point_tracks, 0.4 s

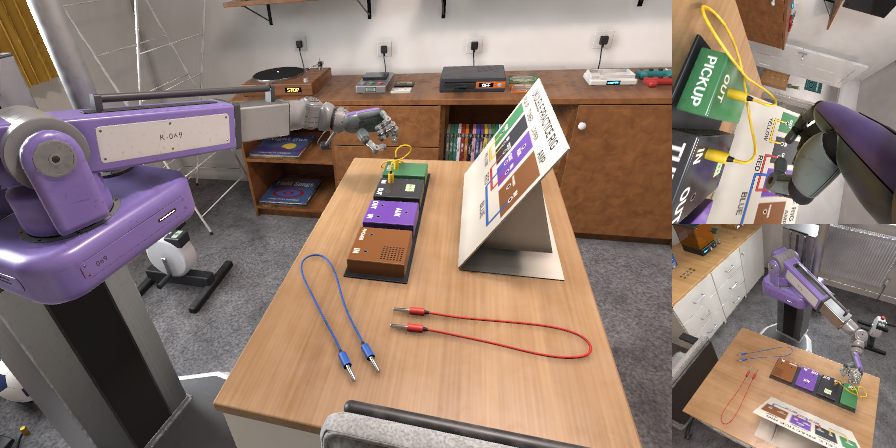R 142 -199 1059, 62 68 -38, 78 -50 37, 7, tips 18 29 104, 18 67 105, 6 36 87, -9 31 78, -18 32 70. Base. Camera 550, -9 -84 -54
0: (360.4, 117.1, 1.104)
1: (387.0, 147.1, 1.054)
2: (394.9, 142.5, 1.064)
3: (0.018, 0.029, 0.104)
4: (0.018, 0.067, 0.105)
5: (0.006, 0.036, 0.087)
6: (-0.009, 0.031, 0.078)
7: (-0.018, 0.032, 0.070)
base: (0.000, 0.000, 0.000)

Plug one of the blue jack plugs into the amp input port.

0: (360.7, 106.4, 1.039)
1: (383.2, 145.4, 1.006)
2: (392.5, 139.8, 1.009)
4: (0.018, 0.066, 0.105)
6: (-0.009, 0.032, 0.077)
7: (-0.018, 0.033, 0.070)
